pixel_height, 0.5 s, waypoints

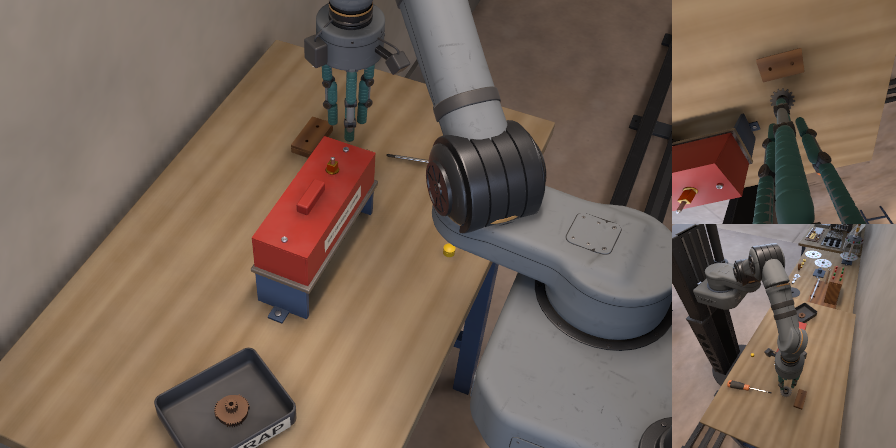R 23 974 1103, 0 100 -1, -7 1 100, 38. Base. Camera 1059, 0 74 67, 100 0 0

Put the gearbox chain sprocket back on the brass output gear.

R347148023501499500500 B500500500
